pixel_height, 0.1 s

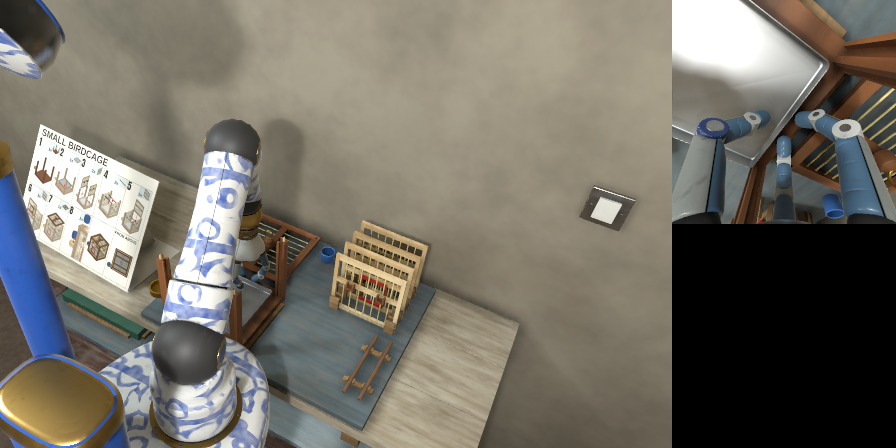R -132 1050 1014, -1 100 -2, 42 2 91, 31, tips 0 -26 146, 20 12 146, -18 11 146. Base. Camera 1107, 6 64 76, 100 -9 0

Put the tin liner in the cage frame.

R245277056500500500502t500497502i500500500m499501500
